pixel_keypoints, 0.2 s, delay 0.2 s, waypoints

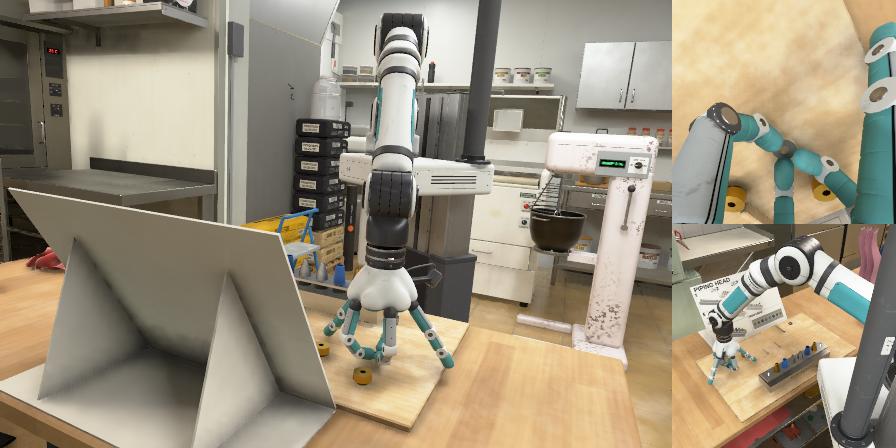R 64 206 732, -6 98 19, -45 15 -88, 15, tips 0 -16 133, 102 -33 138, 9 13 133, -9 12 133, -102 -33 138. Base. Camera 361, 6 -98 -19

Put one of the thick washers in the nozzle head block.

R546584499542690490538697508t500508494i498501501m496494495r504494495l500500500 B500500500
